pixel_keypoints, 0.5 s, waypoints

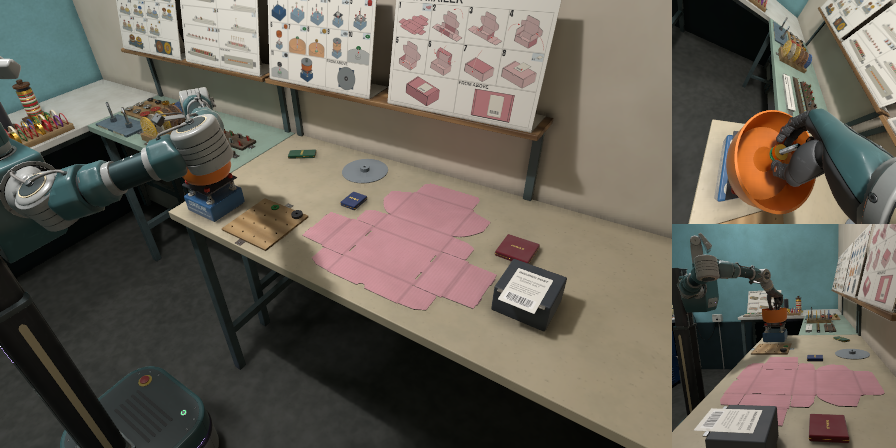R -396 -204 1414, 10 79 60, -41 -52 75, 28, tips 15 25 124, 24 68 125, 6 68 125, -10 40 66, -21 39 60. Base. Camera 834, -9 -80 -60

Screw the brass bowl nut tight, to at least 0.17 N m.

R355340500375396509357397490t500500500m500500500r500500500l499500499 B500500500
